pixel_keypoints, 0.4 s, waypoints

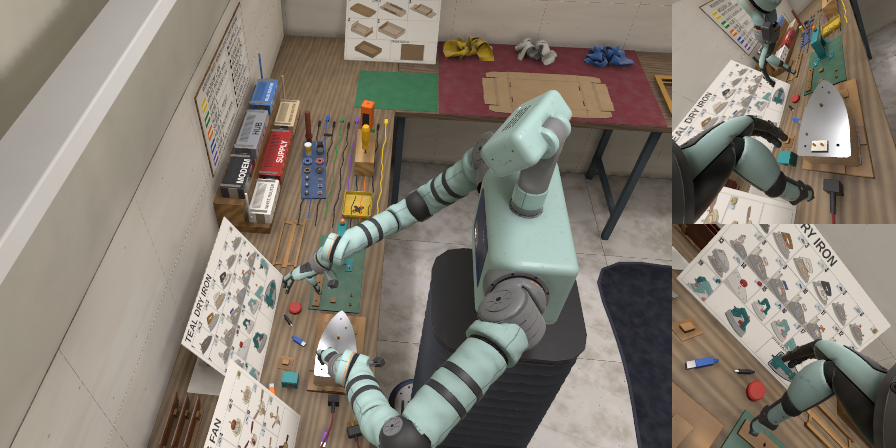R -93 190 1671, 2 68 73, -99 -7 9, 80, tips 13 -7 104, 20 86 105, 5 86 105. L -6 371 1466, 2 66 76, 59 60 -54, 64, tips 13 -1 105, 20 -77 105, 5 -78 105. Base. Camera 1487, -1 -67 -74

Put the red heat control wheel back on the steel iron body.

R454565531475604530439600530t500500500i500501500m499501501 L495681500506734500488701498t500500500m500500500 B500500500
